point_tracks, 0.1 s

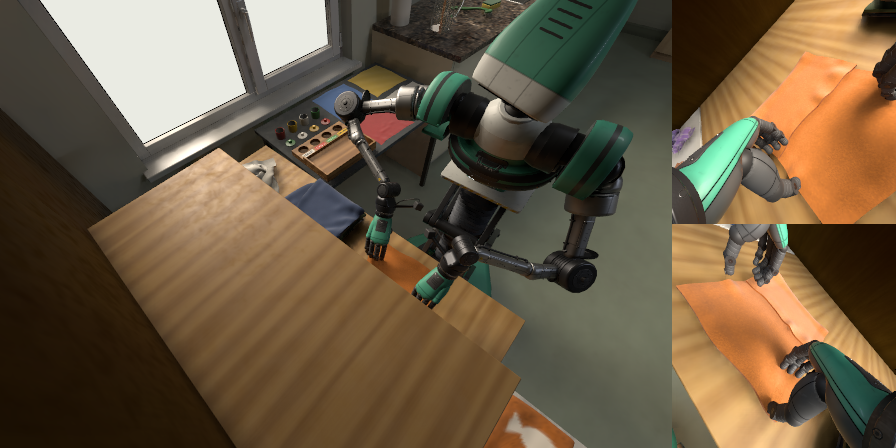R 164 89 1071, 7 58 81, -32 78 -54, 52, tips 15 13 124, 21 80 126, 5 80 125, -12 81 122, -27 83 109. L 273 215 936, 16 50 85, 79 -58 19, 52, tips 15 -13 124, 21 -80 125, 3 -81 125, -12 -81 121, -28 -83 109. Base. Camera 949, -6 -58 -81
0: (383.6, 229.0, 0.974)
1: (383.8, 240.0, 1.091)
2: (379.0, 256.9, 1.052)
3: (0.015, 0.013, 0.124)
4: (0.021, 0.080, 0.126)
5: (0.005, 0.080, 0.125)
6: (-0.012, 0.081, 0.122)
7: (-0.027, 0.083, 0.109)
10: (427.1, 279.6, 0.833)
11: (431.8, 285.5, 0.943)
12: (414.6, 300.1, 0.929)
13: (0.015, -0.013, 0.124)
14: (0.021, -0.080, 0.125)
15: (0.003, -0.081, 0.125)
16: (-0.012, -0.081, 0.121)
17: (-0.028, -0.083, 0.109)
base: (0.000, 0.000, 0.000)

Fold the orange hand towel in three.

0: (383.4, 229.4, 0.976)
1: (383.7, 240.2, 1.093)
2: (378.9, 257.1, 1.054)
4: (0.020, 0.081, 0.126)
5: (0.004, 0.081, 0.126)
10: (435.5, 267.3, 0.852)
11: (437.6, 276.9, 0.961)
12: (420.2, 289.7, 0.944)
15: (0.004, -0.080, 0.125)
